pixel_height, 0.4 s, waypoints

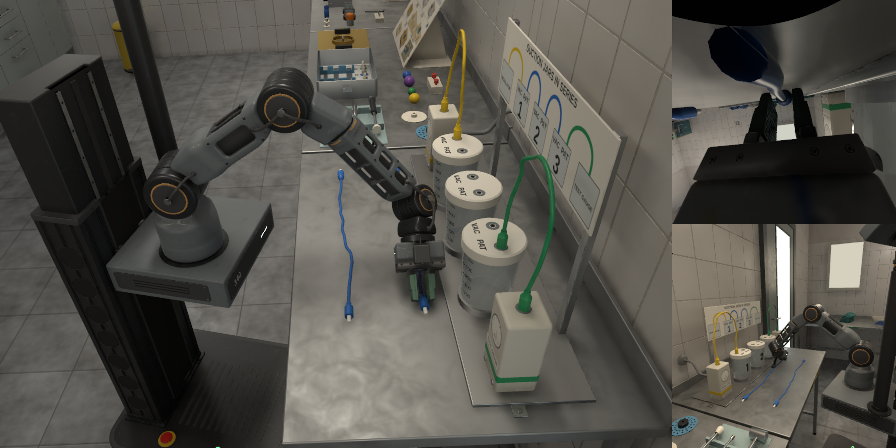R 137 773 768, 2 64 -77, 100 0 3, 22. Base. Camera 795, -3 61 79, 100 5 0

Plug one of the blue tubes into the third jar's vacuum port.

R422294021500500500478 B500500500
